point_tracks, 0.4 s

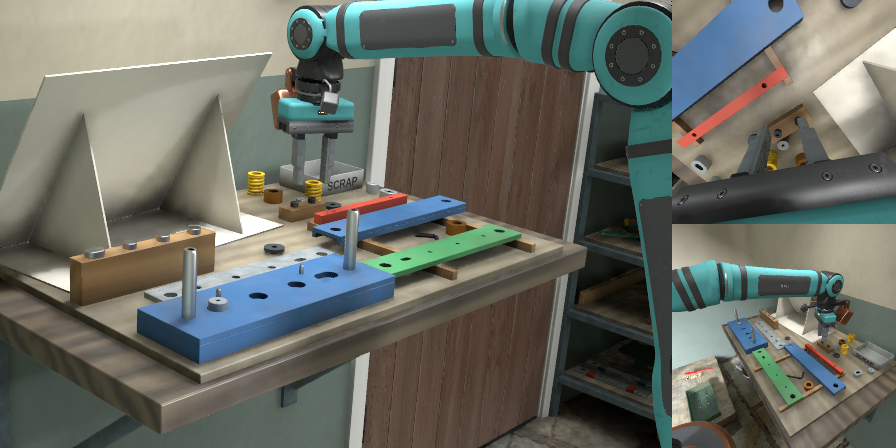R -38 -76 1637, -7 96 28, -89 6 -45, 36. Base. Camera 493, 7 -95 -29
0: (316.0, 99.7, 1.603)
1: (326.6, 174.2, 1.649)
2: (294.6, 175.8, 1.624)
base: (0.000, 0.000, 0.000)

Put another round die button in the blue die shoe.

0: (308.5, 107.7, 1.664)
1: (317.8, 178.7, 1.714)
2: (288.4, 181.1, 1.684)
